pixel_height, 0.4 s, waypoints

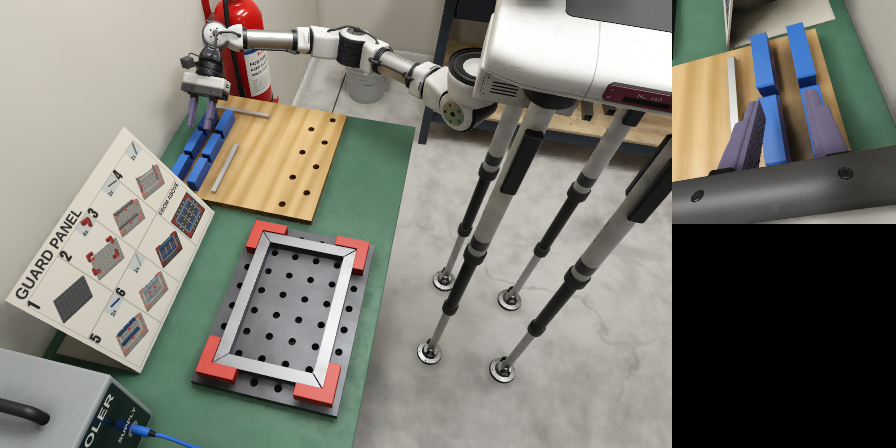R -350 884 943, -20 61 -76, -97 0 26, 35. Base. Camera 999, 0 82 58, 100 0 0

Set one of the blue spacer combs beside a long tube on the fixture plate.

R192125093501498500500 B500500500
